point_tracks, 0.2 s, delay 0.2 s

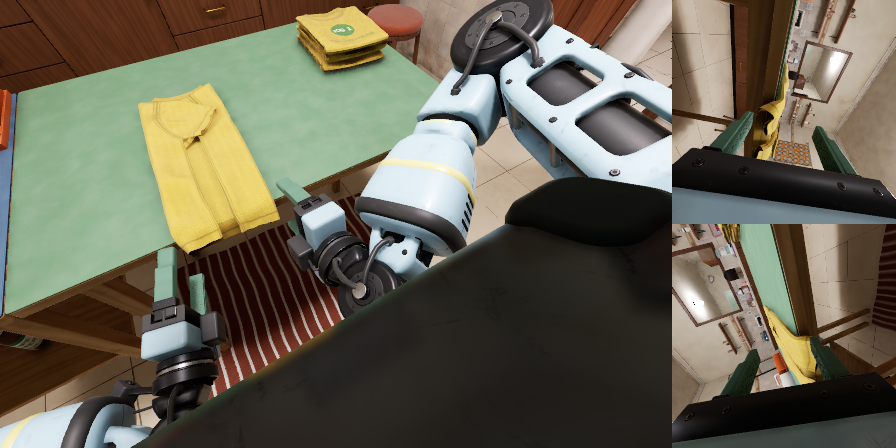R -70 -28 435, -56 -52 64, 10 73 67, 70. L -221 69 403, -31 -81 50, 1 -53 -85, 83. Base. Head -30 58. Camera 395, 0 -53 -85
0: (332.8, 249.9, 0.358)
1: (283.8, 181.6, 0.405)
2: (295.8, 226.1, 0.465)
10: (185.7, 357.2, 0.342)
11: (164.5, 254.9, 0.359)
12: (197.5, 282.6, 0.446)
base: (0.000, 0.000, 0.000)
head: (-0.524, 1.011)

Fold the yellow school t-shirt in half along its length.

0: (334.4, 269.3, 0.382)
1: (281.7, 198.9, 0.407)
2: (292.1, 234.7, 0.477)
10: (189.2, 355.9, 0.347)
11: (169.5, 256.1, 0.367)
12: (199.2, 281.7, 0.448)
head: (-0.521, 1.011)
